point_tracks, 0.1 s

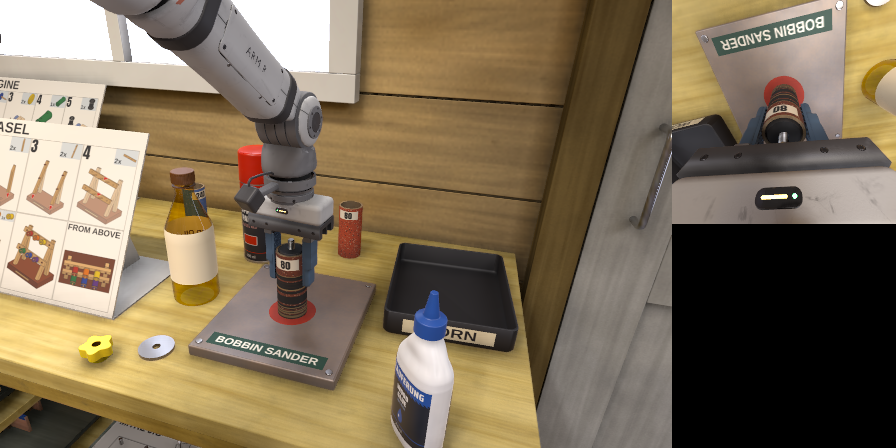R -65 71 647, -2 91 41, -92 -18 35, 44. Camera 418, 2 -91 -41
0: (289.4, 194.8, 0.599)
1: (310.3, 276.2, 0.636)
2: (272.2, 266.6, 0.659)

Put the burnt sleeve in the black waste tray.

0: (289.2, 183.1, 0.592)
1: (309.2, 265.7, 0.630)
2: (272.9, 257.0, 0.651)
